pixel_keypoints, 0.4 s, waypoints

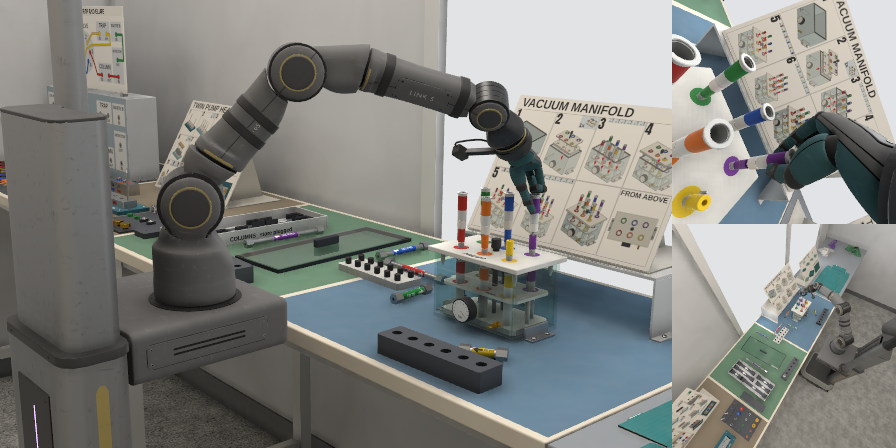R 343 -31 1570, 25 96 11, 58 -24 78, 4, tips 13 26 104, 15 48 106, 5 37 53. Base. Camera 553, 0 -97 -23

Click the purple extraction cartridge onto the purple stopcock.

R681386503694489504697485501t502513496i501487494m500500501 B500500500
